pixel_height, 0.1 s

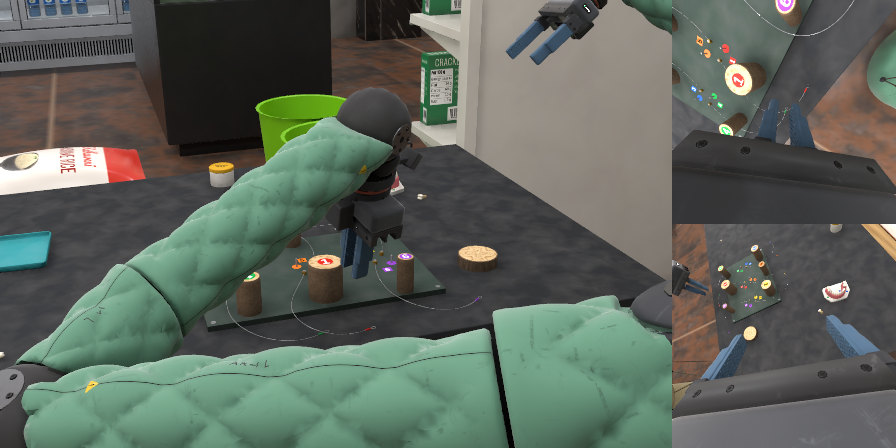R 318 268 1391, -73 66 -17, -13 11 98, 110. L 16 458 971, -11 96 25, 53 27 -80, 16. Camera 555, -1 38 92, 100 2 0

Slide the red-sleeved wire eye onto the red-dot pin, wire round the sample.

R525052288500500500500 L360280074484507496500
